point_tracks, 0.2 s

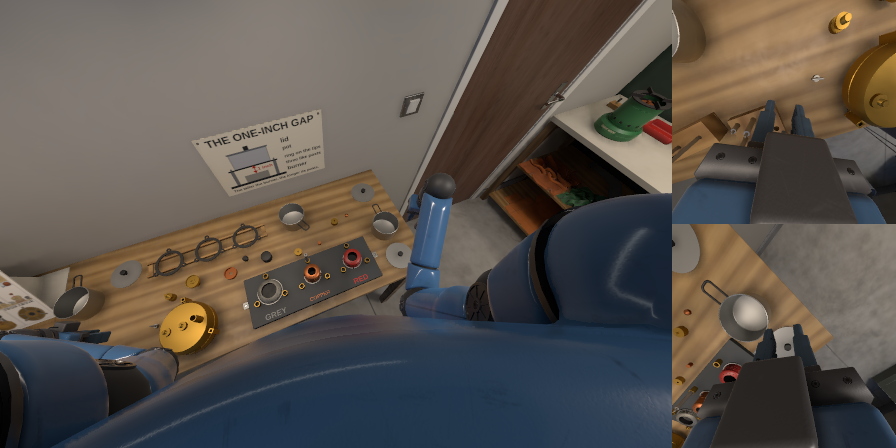R 287 -25 813, 4 33 94, 97 20 -11, 27. L -697 329 658, 3 33 94, 99 11 -7, 27. Base. Camera 859, 0 -49 -87
0: (425.4, 202.2, 0.700)
1: (407.5, 214.9, 0.815)
2: (420.6, 217.4, 0.810)
10: (46.6, 342.2, 0.544)
11: (104.7, 336.3, 0.656)
12: (90.1, 333.9, 0.659)
base: (0.000, 0.000, 0.000)

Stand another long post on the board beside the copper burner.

10: (20.5, 360.9, 0.529)
11: (84.4, 351.7, 0.640)
12: (69.5, 349.2, 0.643)
